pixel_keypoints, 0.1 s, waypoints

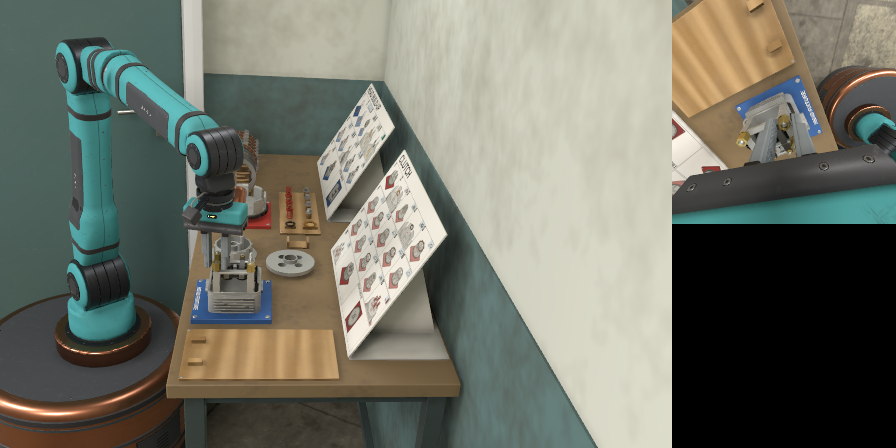R -230 72 1329, -6 90 44, -99 -11 9, 22. Camera 776, 7 -90 -44

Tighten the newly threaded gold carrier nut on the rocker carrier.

R380471501385556501376554500
